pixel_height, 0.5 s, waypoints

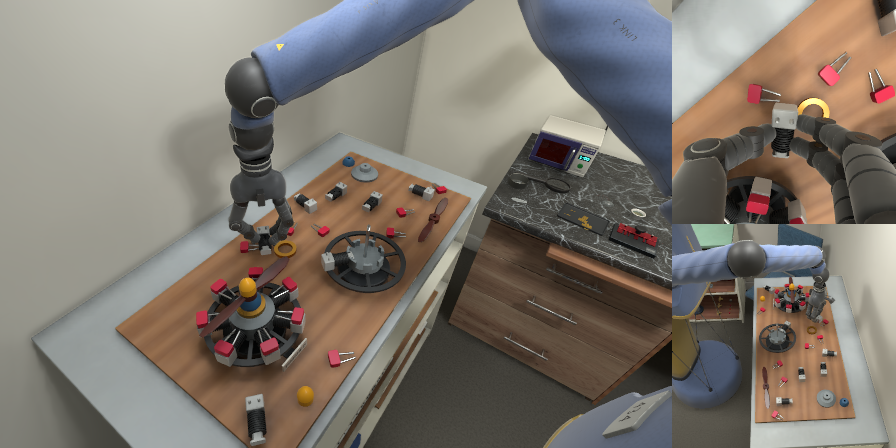R -141 588 617, -1 100 0, 97 0 26, 18, tips 0 -21 175, 15 22 177, -15 18 177. Base. Camera 672, 3 66 75, 100 -4 0

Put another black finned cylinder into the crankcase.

R322224108500436499486t500526488i500479492m500480492 B500500500
